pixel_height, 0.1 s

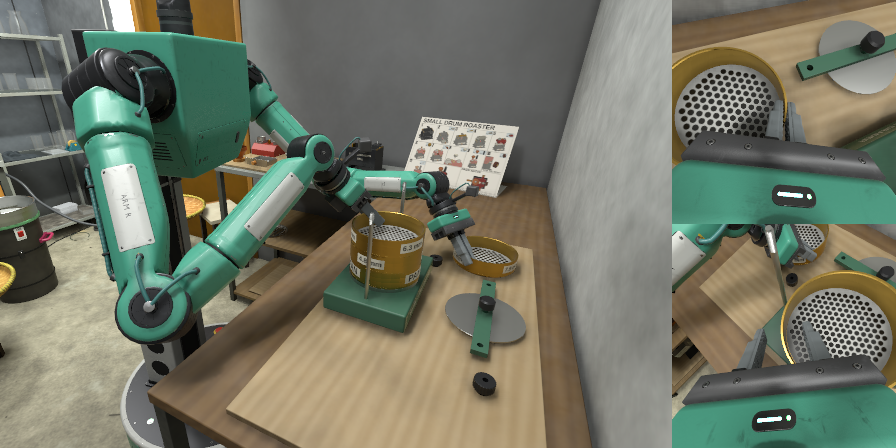R 87 302 727, 64 72 28, 42 -1 -91, 50. L 335 421 747, 40 72 -57, -82 0 -57, 5. Base. Camera 467, 1 41 91, 100 -3 0

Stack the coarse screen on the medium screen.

R370210177 L468259046500500500495 B500500500
